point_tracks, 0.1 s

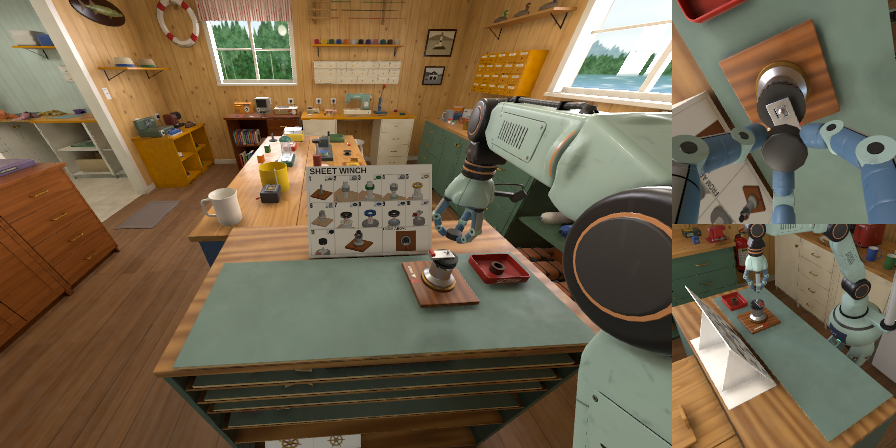R 290 21 548, 0 82 57, -75 38 -54, 29, tips 0 -23 146, 20 11 146, -20 11 146. Base. Head -2 34. Camera 523, 0 -82 -57
0: (470.6, 186.6, 0.479)
1: (458.2, 227.5, 0.561)
2: (448.8, 235.5, 0.535)
3: (0.000, -0.023, 0.146)
4: (0.020, 0.011, 0.146)
5: (-0.020, 0.011, 0.146)
base: (0.000, 0.000, 0.000)
head: (-0.039, 0.602)

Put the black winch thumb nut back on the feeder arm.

0: (471.3, 186.1, 0.481)
1: (457.6, 228.1, 0.559)
2: (451.2, 233.8, 0.540)
3: (0.000, -0.013, 0.142)
4: (0.008, 0.004, 0.140)
5: (-0.008, 0.004, 0.140)
